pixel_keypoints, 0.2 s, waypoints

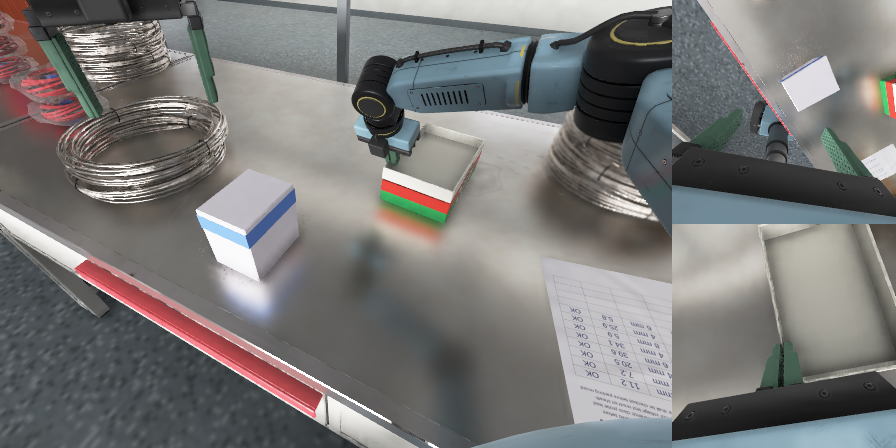R 122 -142 666, 27 32 91, 84 38 -39, 3. L -200 -140 339, 0 71 70, 95 -22 22, 110. Camera 456, 0 -71 -70

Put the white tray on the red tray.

R547352504551400502558404505 L257115499
